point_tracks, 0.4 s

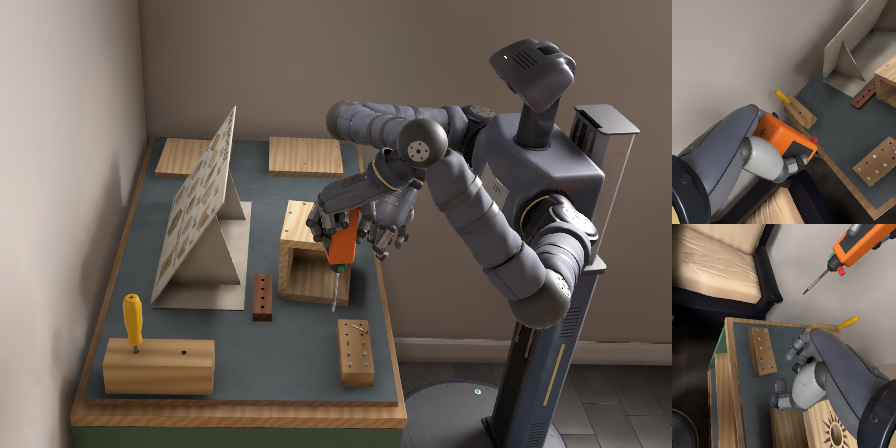R 105 57 1536, -7 83 55, -57 42 -71, 18, tips 17 25 106, 17 72 108, 6 44 74, -10 40 66, -21 39 60. L 6 24 1277, -10 85 51, 98 17 -9, 33, tips 32 -21 124, 23 -72 126, 6 -66 124, -10 -43 56, -22 -42 51. Base. Camera 1093, 8 -83 -55
0: (396.8, 199.7, 1.470)
1: (394.7, 248.3, 1.549)
2: (384.5, 256.9, 1.523)
3: (0.017, 0.025, 0.106)
4: (0.017, 0.072, 0.108)
5: (0.006, 0.044, 0.074)
6: (-0.010, 0.040, 0.066)
7: (-0.021, 0.039, 0.060)
10: (346.4, 171.8, 1.216)
11: (354.9, 241.0, 1.275)
12: (322.5, 235.4, 1.280)
13: (0.032, -0.021, 0.124)
14: (0.023, -0.072, 0.126)
15: (0.006, -0.066, 0.124)
16: (-0.010, -0.043, 0.056)
17: (-0.022, -0.042, 0.051)
base: (0.000, 0.000, 0.000)

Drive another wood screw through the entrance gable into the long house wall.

0: (391.7, 210.1, 1.472)
1: (388.5, 259.3, 1.548)
2: (380.9, 265.7, 1.528)
3: (0.017, 0.030, 0.107)
4: (0.018, 0.061, 0.107)
6: (-0.010, 0.040, 0.067)
10: (346.8, 171.2, 1.215)
11: (350.7, 239.6, 1.275)
12: (327.2, 235.6, 1.279)
13: (0.028, -0.054, 0.113)
14: (0.022, -0.053, 0.121)
15: (0.005, -0.053, 0.119)
17: (-0.021, -0.041, 0.051)
base: (0.000, 0.000, 0.001)
